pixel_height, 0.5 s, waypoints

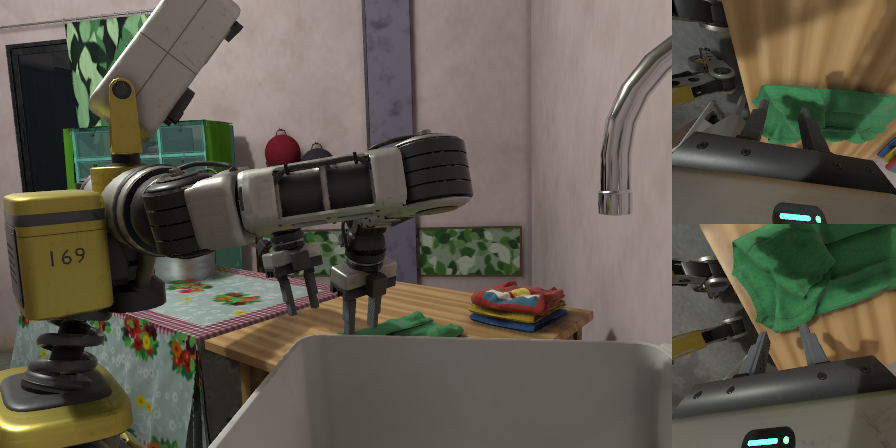R 31 301 954, -8 97 25, 82 -8 57, 42. L -81 298 1084, 17 98 -7, 82 -10 56, 42. Base. Camera 400, -1 12 99, 100 5 0

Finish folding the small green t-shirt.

R352328093501488496502 L300312094492488502500 B500500500
